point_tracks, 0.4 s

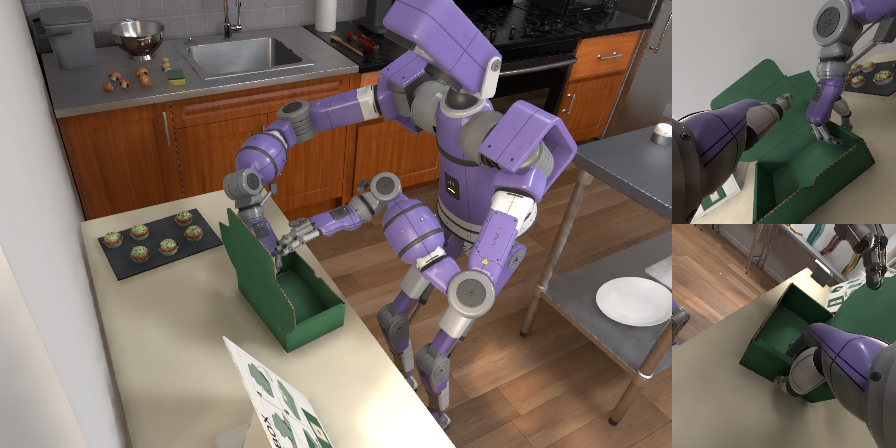R -166 112 1313, -6 79 62, 54 54 -64, 5, tips 15 37 123, 21 56 124, 4 57 123, -12 62 121. L -54 66 1208, -39 82 42, 82 10 56, 26, tips 63 -98 78, 24 -133 108, 4 -143 111, -17 -140 103. Base. Camera 1772, 5 -80 -60
0: (267.7, 230.4, 1.239)
1: (266.2, 264.7, 1.321)
2: (270.8, 270.8, 1.305)
3: (0.015, 0.037, 0.123)
4: (0.021, 0.056, 0.124)
5: (0.004, 0.057, 0.123)
6: (-0.012, 0.062, 0.121)
10: (331.4, 208.3, 1.157)
11: (319.6, 252.3, 1.221)
12: (302.8, 251.0, 1.195)
13: (0.063, -0.098, 0.078)
14: (0.024, -0.133, 0.108)
15: (0.004, -0.143, 0.111)
16: (-0.017, -0.140, 0.103)
base: (0.000, 0.000, 0.000)

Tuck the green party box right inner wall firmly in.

0: (267.6, 231.4, 1.241)
1: (266.7, 266.2, 1.322)
2: (270.4, 271.0, 1.309)
3: (0.015, 0.046, 0.120)
4: (0.021, 0.050, 0.122)
5: (0.004, 0.054, 0.122)
10: (331.2, 208.5, 1.157)
11: (314.9, 252.2, 1.214)
12: (307.5, 251.6, 1.203)
13: (0.023, -0.046, 0.083)
14: (0.017, -0.051, 0.126)
15: (0.006, -0.043, 0.075)
16: (-0.010, -0.040, 0.069)
